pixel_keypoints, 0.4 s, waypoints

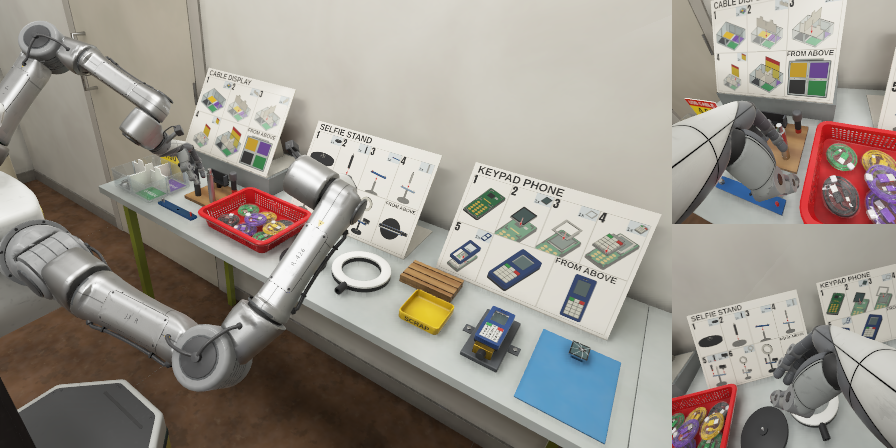R -29 -56 989, -36 26 89, 88 -20 42, 16, tips 16 35 134, 26 67 135, 7 67 135, -11 43 71. L -402 -138 1292, 38 80 46, 1 50 -87, 21, tips 14 -25 134, 17 -77 136, 7 -47 80, -11 -43 71. Base. Camera 705, 5 -85 -52

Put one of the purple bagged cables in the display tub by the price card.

R506434500480464501492459498t500500500i500499500r500500500 L384420504409472500411465494t500500500i500500500r500500500 B500500500
